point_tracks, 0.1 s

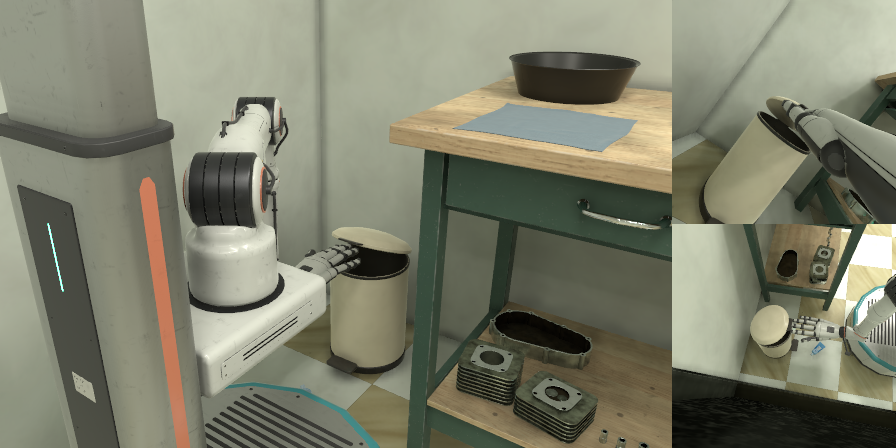R -36 195 1659, 33 56 76, 46 -80 38, 40, tips 79 148 106, 38 200 142, 6 218 146, -25 206 138, -56 172 125. Camera 1173, 0 -92 -40
0: (306.4, 271.1, 1.568)
1: (317.2, 301.0, 1.648)
2: (327.1, 283.1, 1.671)
3: (0.079, 0.148, 0.106)
4: (0.038, 0.200, 0.142)
5: (0.006, 0.218, 0.146)
6: (-0.025, 0.206, 0.138)
7: (-0.056, 0.172, 0.125)

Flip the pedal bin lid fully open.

0: (310.7, 254.4, 1.568)
1: (321.2, 285.4, 1.647)
2: (331.2, 267.4, 1.670)
3: (0.079, 0.148, 0.105)
4: (0.038, 0.204, 0.137)
5: (0.006, 0.219, 0.144)
7: (-0.057, 0.176, 0.120)
